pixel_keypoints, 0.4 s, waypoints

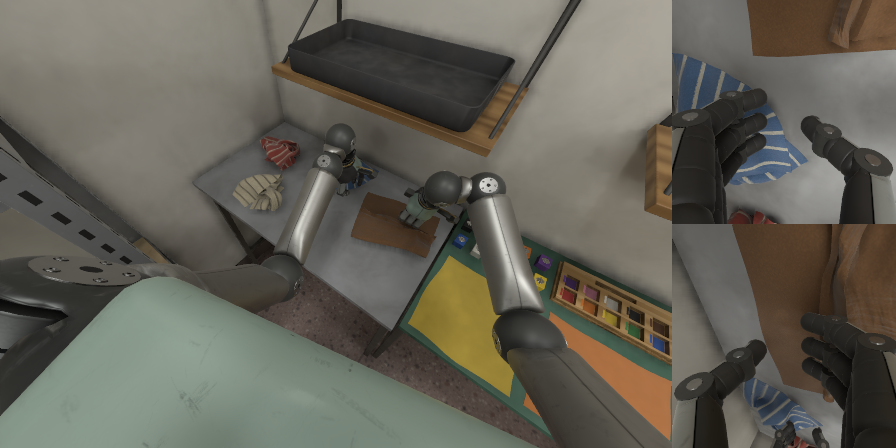R 241 -43 758, 4 14 99, -51 86 -10, 30, tips 0 -25 144, 23 23 147, 0 23 146, -23 23 146. L 47 -129 820, 15 34 93, -49 84 -23, 29, tips 0 24 145, 23 -23 146, 0 -23 146, -23 -23 147. Base. Head 23 54. Camera 657, 0 -58 -82

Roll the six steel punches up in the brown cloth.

R599457530588474522584489515t500502500i500499500m500499500r500499500 L529412517526454506530441510t500496500i500502500m500502500r500503500 E499500
